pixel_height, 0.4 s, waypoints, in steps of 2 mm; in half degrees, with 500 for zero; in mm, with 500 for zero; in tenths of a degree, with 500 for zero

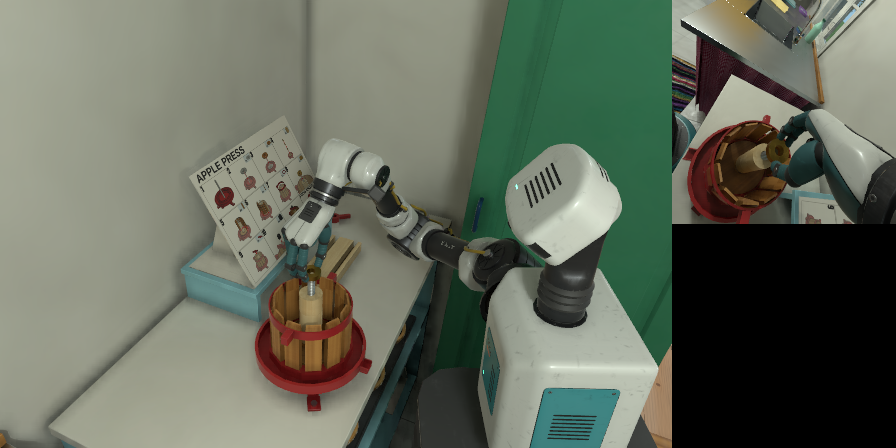R -30 621 790, 0 100 1, -63 1 -78, 31, tips 15 24 124, 25 71 125, 6 69 125, -10 40 62, -20 35 57. Base. Camera 1727, 2 55 84, 100 -3 0

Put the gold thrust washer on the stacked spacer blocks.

R309271549501500501485t501512497i499495499m500494498r500500500l501500500 B500500500
